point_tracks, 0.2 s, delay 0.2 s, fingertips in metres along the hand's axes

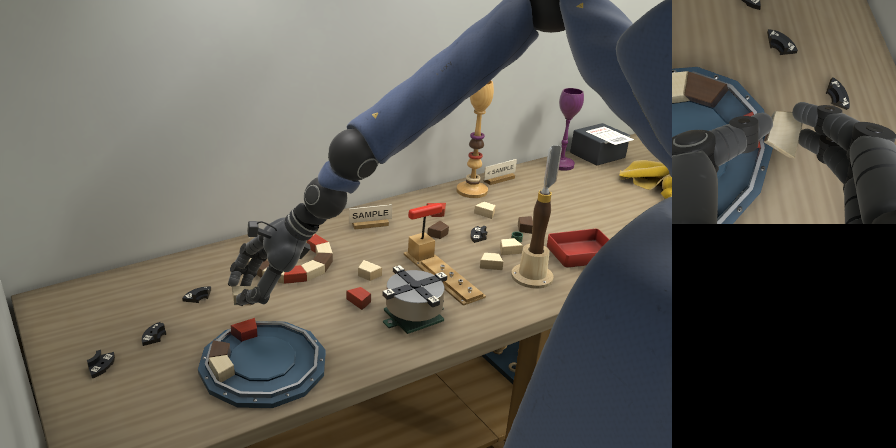R -180 124 1401, -61 65 45, -17 -67 73, 22, tips 0 -23 176, 15 18 176, -15 26 178. Base. Camera 1717, 0 -87 -49
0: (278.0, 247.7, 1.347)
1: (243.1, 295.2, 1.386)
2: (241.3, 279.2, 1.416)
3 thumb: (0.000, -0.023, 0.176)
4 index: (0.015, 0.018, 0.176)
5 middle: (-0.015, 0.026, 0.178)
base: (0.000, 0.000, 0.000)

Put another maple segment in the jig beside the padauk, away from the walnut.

0: (302.2, 264.8, 1.330)
1: (266.2, 309.7, 1.374)
2: (264.5, 298.9, 1.394)
3 thumb: (0.000, -0.018, 0.174)
5 middle: (-0.015, 0.018, 0.176)
